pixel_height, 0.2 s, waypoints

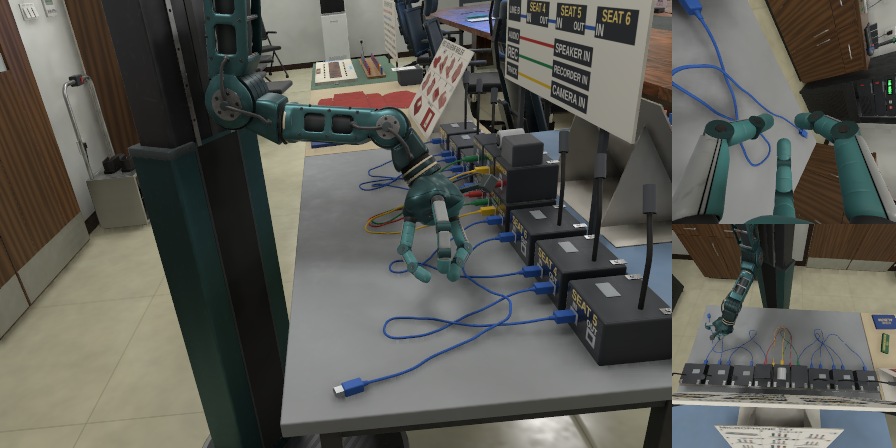R 113 402 664, -4 61 -79, -83 -46 -32, 30, tips 0 -23 152, 20 12 153, -20 12 152. Base. Camera 508, -4 43 90, 99 10 0

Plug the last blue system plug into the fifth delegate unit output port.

R428275108498519500501t500500500i501500499m500500500 B500500500
